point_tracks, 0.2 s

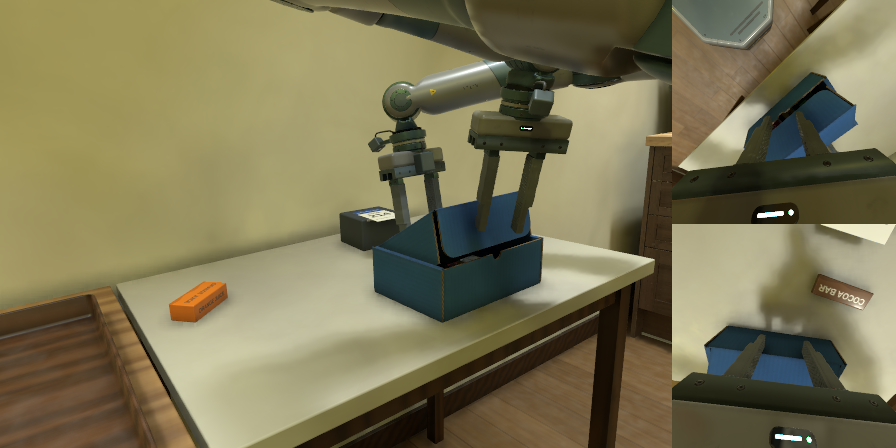R 169 24 899, 16 98 7, 83 -18 53, 70. L 254 -2 719, -6 92 39, -100 -5 -1, 45. Base. Camera 322, -6 -97 -24
0: (412.6, 174.1, 0.890)
1: (404.7, 239.9, 0.875)
2: (438.4, 231.1, 0.922)
10: (514.5, 145.8, 0.672)
11: (477.6, 220.7, 0.719)
12: (519.4, 223.0, 0.720)
base: (0.000, 0.000, 0.000)

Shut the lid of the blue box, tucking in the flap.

0: (412.7, 174.4, 0.890)
1: (405.1, 240.2, 0.874)
2: (438.8, 231.3, 0.922)
10: (515.3, 165.7, 0.677)
11: (481.4, 240.8, 0.719)
12: (523.8, 241.9, 0.719)
